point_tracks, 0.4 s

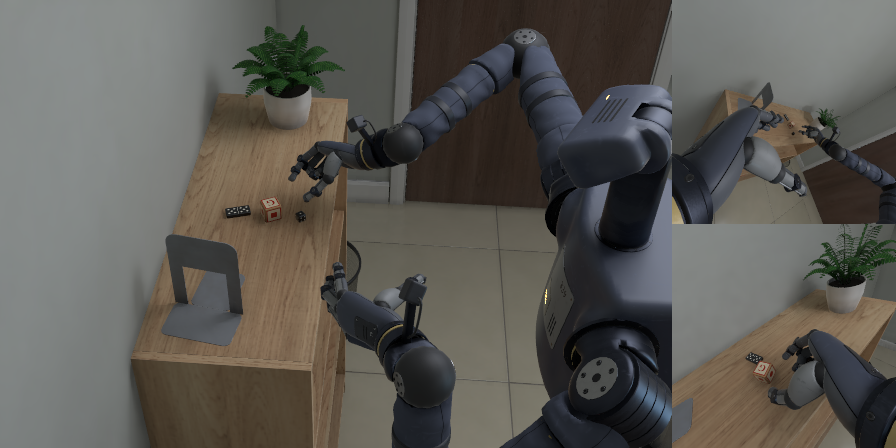R -66 -74 1726, -68 71 18, -44 -59 67, 33, tips 16 14 124, 15 80 125, 6 43 74, -10 39 65, -21 39 59. L 58 74 1262, 27 -44 85, 96 8 -26, 96, tips 15 12 123, 21 -106 124, 4 -106 125, -13 -107 122, -28 -104 102. Camera 1150, 0 -75 -66
0: (343.1, 138.5, 1.704)
1: (306.3, 192.2, 1.708)
2: (294.8, 176.6, 1.744)
3: (0.016, 0.014, 0.124)
4: (0.015, 0.080, 0.125)
5: (0.006, 0.043, 0.074)
6: (-0.010, 0.039, 0.065)
7: (-0.021, 0.039, 0.059)
10: (354.4, 321.8, 1.160)
11: (417.0, 279.8, 1.247)
12: (336.3, 271.6, 1.277)
13: (0.015, 0.012, 0.123)
14: (0.021, -0.106, 0.124)
15: (0.004, -0.106, 0.125)
16: (-0.013, -0.107, 0.122)
17: (-0.028, -0.104, 0.102)

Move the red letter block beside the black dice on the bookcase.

0: (345.6, 136.4, 1.712)
1: (305.9, 187.6, 1.717)
2: (295.9, 171.6, 1.753)
3: (0.015, 0.013, 0.124)
5: (0.006, 0.044, 0.073)
6: (-0.010, 0.040, 0.066)
7: (-0.021, 0.039, 0.060)
10: (354.6, 321.7, 1.160)
11: (417.3, 279.7, 1.247)
12: (336.5, 271.5, 1.277)
